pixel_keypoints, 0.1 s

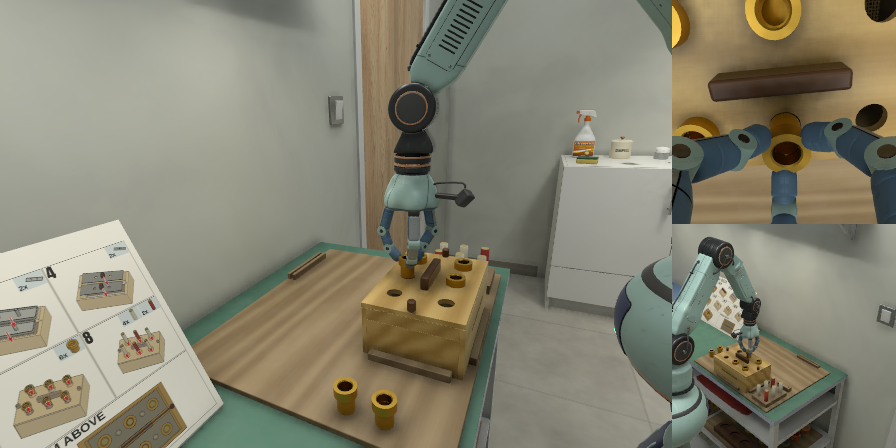R 130 57 656, 2 96 29, -89 15 -42, 24, tips 0 -18 146, 18 11 146, -18 11 146. Base. Camera 399, -5 -95 -30

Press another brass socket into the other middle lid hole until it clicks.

R574456505578551500564556509t500528482i465479472m535479472 B500500500
